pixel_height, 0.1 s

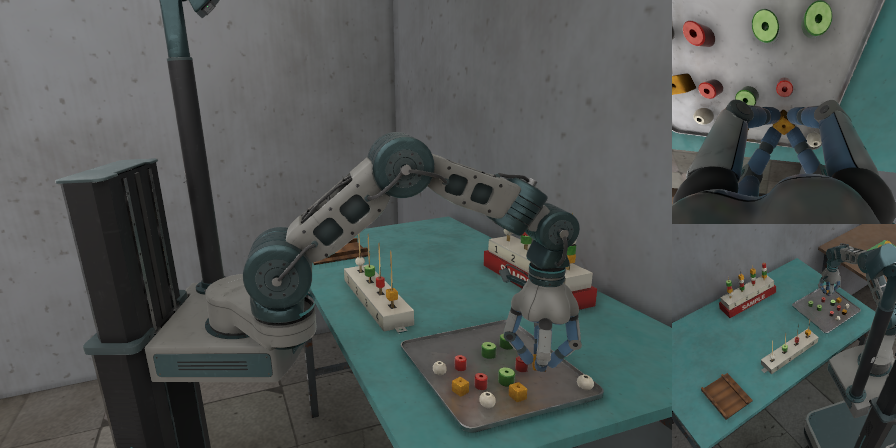R 355 517 748, 1 100 0, 94 0 -34, 19, tips 0 -20 156, 19 0 156, 0 19 157, -18 0 156. Base. Camera 574, -2 29 96, 100 6 0

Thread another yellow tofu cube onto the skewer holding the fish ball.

R528332096500498500485t500504498i493500497m500492496r507500496
